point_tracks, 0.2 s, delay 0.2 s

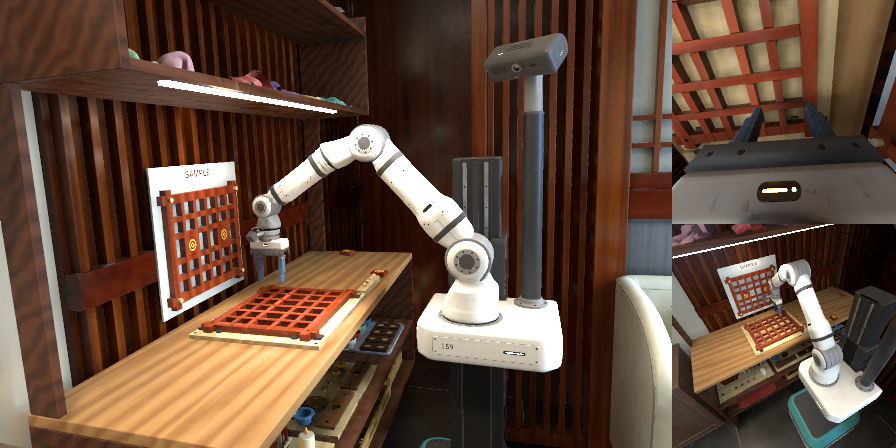R -199 165 1500, 4 99 15, -93 -2 35, 61. Base. Camera 455, -5 -99 -15
0: (268.0, 238.3, 1.481)
1: (282.2, 277.3, 1.485)
2: (258.8, 275.8, 1.514)
base: (0.000, 0.000, 0.000)

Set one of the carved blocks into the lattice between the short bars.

0: (296.5, 233.2, 1.542)
1: (310.1, 270.7, 1.544)
2: (287.6, 269.3, 1.576)
